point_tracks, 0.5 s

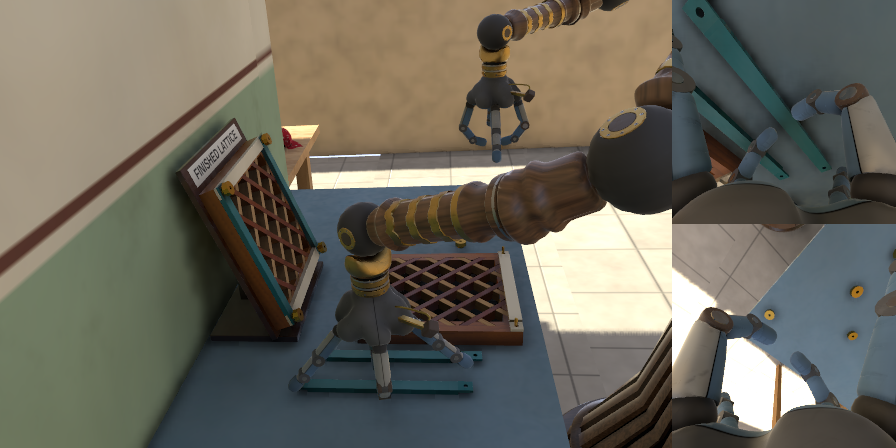R 404 -203 1646, 9 90 42, -98 1 19, 32, tips 0 -26 162, 146 0 158, 0 26 163, -146 0 158. L 75 262 1074, 12 90 42, 6 41 -91, 34, tips 0 27 163, 145 0 159, 0 -26 163, -143 0 160. Base. Camera 713, -9 -90 -42
0: (492.9, 97.9, 1.596)
1: (502.9, 143.6, 1.642)
2: (481.9, 144.3, 1.651)
3: (0.000, -0.026, 0.162)
4: (0.146, 0.000, 0.158)
5: (0.000, 0.026, 0.163)
6: (-0.146, 0.000, 0.158)
10: (373.5, 319.4, 1.023)
11: (382.0, 389.9, 1.049)
12: (378.1, 369.5, 1.098)
13: (0.000, 0.027, 0.163)
14: (0.145, 0.000, 0.159)
15: (0.000, -0.026, 0.163)
16: (-0.143, 0.000, 0.160)
base: (0.000, 0.000, 0.000)

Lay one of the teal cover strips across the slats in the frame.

0: (492.9, 97.9, 1.596)
1: (502.9, 143.6, 1.642)
2: (481.8, 144.3, 1.651)
4: (0.145, 0.000, 0.158)
10: (374.4, 327.7, 1.030)
11: (382.4, 395.1, 1.062)
12: (379.3, 379.2, 1.099)
13: (0.000, 0.020, 0.163)
14: (0.146, 0.000, 0.158)
15: (0.000, -0.020, 0.163)
16: (-0.146, 0.000, 0.157)
